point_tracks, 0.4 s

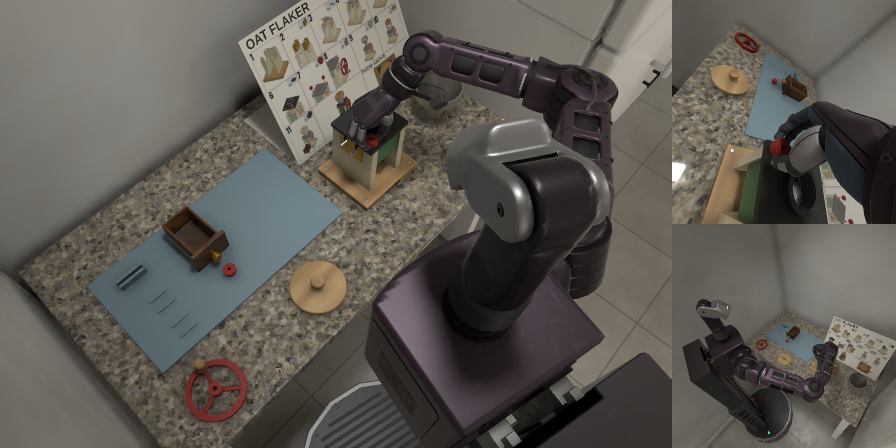R 68 -160 1044, 0 50 87, -91 36 -20, 18, tips 9 23 104, 20 52 105, 5 55 106, -8 34 52, -17 34 47. Base. Camera 1001, 0 -50 -87
0: (373.9, 95.9, 0.940)
1: (379.1, 136.6, 1.047)
2: (361.2, 143.0, 1.040)
3: (0.009, 0.023, 0.104)
4: (0.020, 0.052, 0.105)
5: (0.005, 0.055, 0.106)
6: (-0.008, 0.034, 0.052)
7: (-0.017, 0.034, 0.047)
base: (0.000, 0.000, 0.000)

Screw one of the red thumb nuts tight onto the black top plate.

0: (373.8, 95.3, 0.939)
1: (375.3, 138.4, 1.044)
2: (363.8, 139.8, 1.042)
3: (0.017, 0.051, 0.093)
4: (0.018, 0.041, 0.101)
5: (0.004, 0.038, 0.098)
6: (-0.009, 0.034, 0.048)
7: (-0.017, 0.034, 0.044)
